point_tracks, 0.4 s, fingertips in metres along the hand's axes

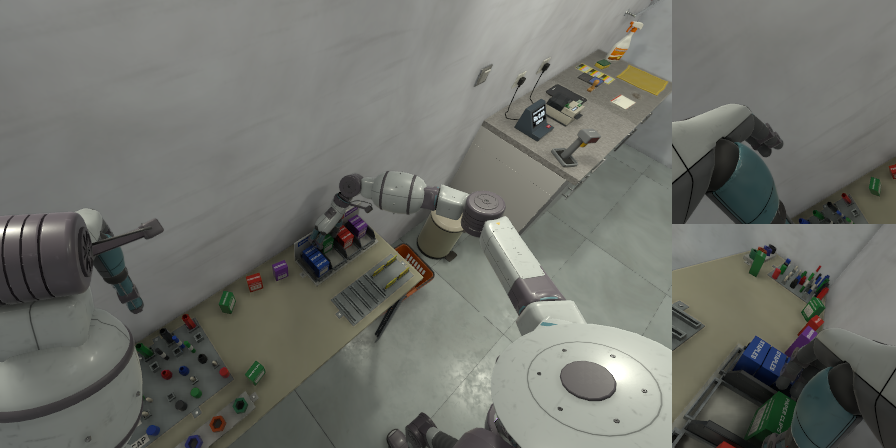R -38 58 1330, -11 58 80, -76 47 -44, 58, tips 22 18 154, 34 96 155, 9 97 154. L -356 74 544, -8 59 81, 63 66 -41, 119, tips 21 14 152, 30 -130 154, 6 -130 154. Base. Camera 1197, 8 -59 -81
0: (328.2, 219.8, 1.233)
1: (333.0, 233.0, 1.347)
2: (317.8, 242.6, 1.312)
3 thumb: (0.022, 0.018, 0.154)
4 index: (0.034, 0.096, 0.155)
5 middle: (0.009, 0.097, 0.154)
10: (75.8, 226.0, 0.447)
11: (132.2, 301.0, 0.516)
12: (101.4, 239.7, 0.573)
13 thumb: (0.021, 0.014, 0.152)
14 index: (0.030, -0.130, 0.154)
15 middle: (0.006, -0.130, 0.154)
base: (0.000, 0.000, 0.000)

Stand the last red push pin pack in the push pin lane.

0: (322.7, 223.1, 1.184)
1: (328.3, 236.7, 1.297)
2: (312.1, 246.2, 1.264)
10: (75.7, 226.1, 0.447)
11: (132.2, 301.1, 0.515)
12: (101.3, 239.8, 0.573)
